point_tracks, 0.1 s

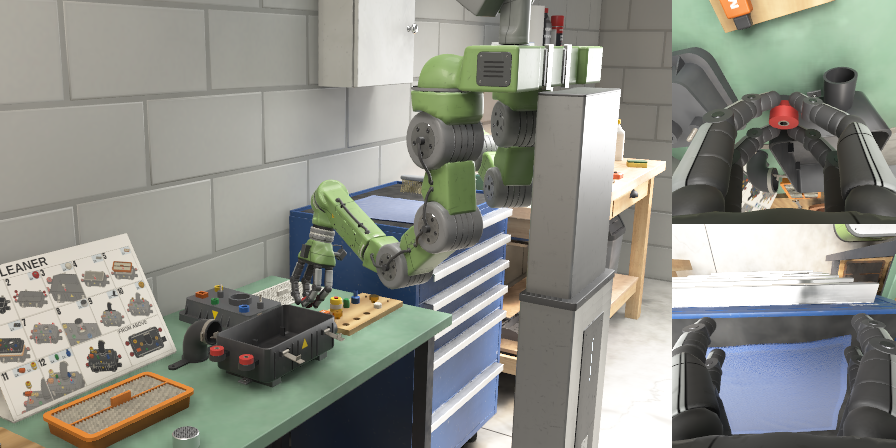R 352 -109 2328, 0 97 22, -56 18 -81, 126, tips 18 -74 147, 18 74 147, -18 74 147, -18 -74 147. L -69 185 1860, -21 98 4, 66 17 -73, 7, tips 18 12 147, 18 -11 146, -18 -11 146, -18 12 146. Base. Camera 1480, 1 -97 -23
0: (452.7, 147.4, 2.301)
1: (461.5, 183.4, 2.387)
2: (440.3, 190.5, 2.269)
3: (0.018, -0.074, 0.147)
4: (0.018, 0.074, 0.147)
5: (-0.018, 0.074, 0.147)
6: (-0.018, -0.074, 0.147)
10: (317.1, 251.3, 1.855)
11: (310.0, 301.0, 1.850)
12: (303.0, 298.2, 1.870)
13: (0.018, 0.012, 0.147)
14: (0.018, -0.011, 0.146)
15: (-0.018, -0.011, 0.146)
16: (-0.018, 0.012, 0.146)
base: (0.000, 0.000, 0.000)

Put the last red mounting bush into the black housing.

10: (317.0, 251.2, 1.855)
11: (310.0, 300.9, 1.850)
12: (302.9, 298.1, 1.870)
13: (0.018, 0.012, 0.146)
14: (0.018, -0.012, 0.146)
15: (-0.018, -0.012, 0.146)
